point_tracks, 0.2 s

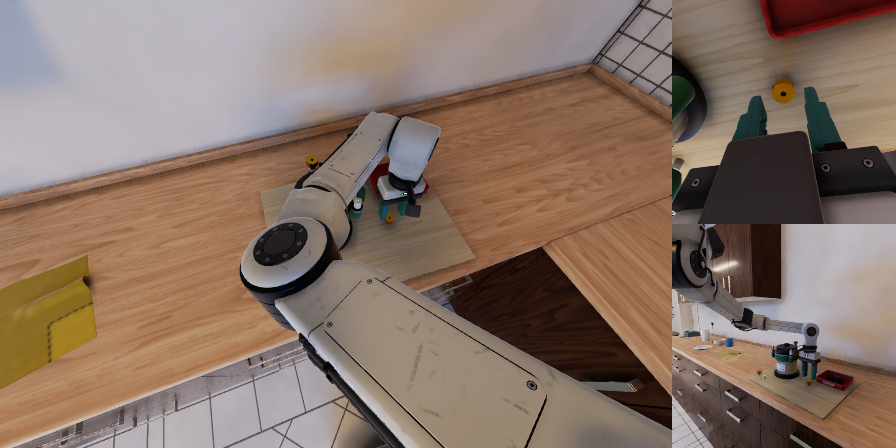R 146 -32 648, 0 52 86, 97 -22 13, 42. Base. Head -14 59. Camera 600, 0 -52 -86
0: (401.4, 179.9, 0.545)
1: (379.8, 213.2, 0.644)
2: (402.2, 208.2, 0.652)
base: (0.000, 0.000, 0.000)
head: (-0.250, 1.026)

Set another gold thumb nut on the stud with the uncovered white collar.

0: (401.1, 180.0, 0.545)
1: (379.4, 213.3, 0.644)
2: (401.8, 208.4, 0.652)
head: (-0.248, 1.025)
